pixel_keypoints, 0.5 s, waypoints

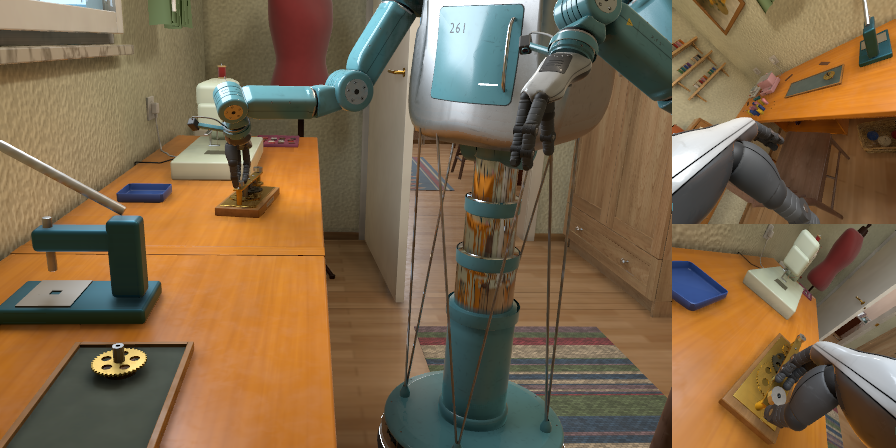R -236 -107 1460, -3 96 29, 12 -29 95, 33, tips 15 22 125, 24 71 126, 6 70 125. L 278 -99 841, -2 96 29, 60 -22 77, 96, tips 15 12 123, 21 -106 124, 4 -106 125. Base. Camera 413, 2 -96 -29

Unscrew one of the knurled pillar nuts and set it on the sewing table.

R401359498398436501406430496t500503500i500497500m500498500 L707260500 B500500500
